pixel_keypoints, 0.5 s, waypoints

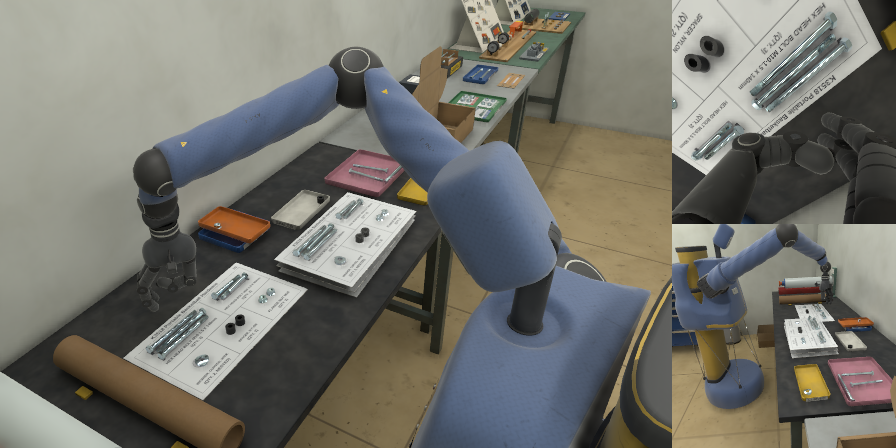R -362 164 1262, 0 81 59, -96 16 -21, 6, tips 0 30 122, 15 59 178, -15 58 178. Base. Camera 881, -2 -83 -55

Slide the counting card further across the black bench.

R328541506343594513331605501t500500499i500500500m500501500 B500500500
